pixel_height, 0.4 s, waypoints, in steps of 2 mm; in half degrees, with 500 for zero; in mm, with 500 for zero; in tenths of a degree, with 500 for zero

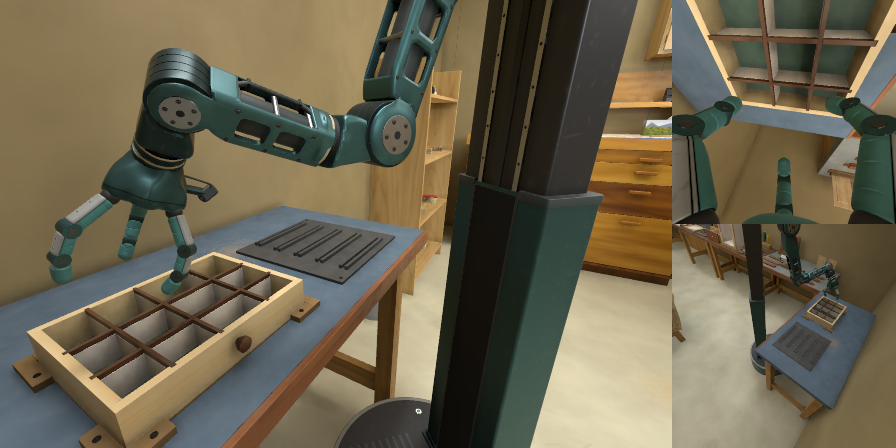R -281 184 362, -36 91 -21, 50 0 -87, 108, tips 0 -63 153, 54 31 152, -54 31 153. Base. Camera 1174, 0 33 94, 100 1 0

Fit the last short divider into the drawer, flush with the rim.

done
